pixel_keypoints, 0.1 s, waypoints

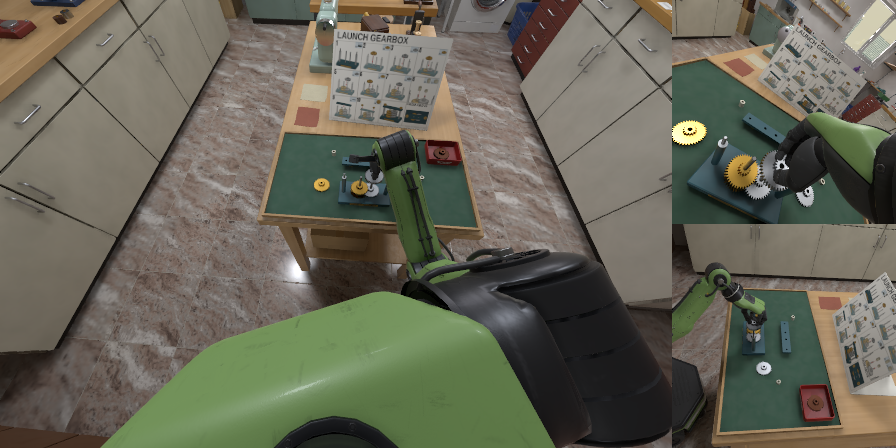R 118 -155 679, 0 45 89, 13 -89 45, 11, tips 15 34 124, 24 60 125, 6 60 125, -10 43 56. Base. Camera 670, 0 -45 -89

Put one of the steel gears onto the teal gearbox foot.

R545379510537428512538420504t501513496i499494498m500494498r500500500 B500500500
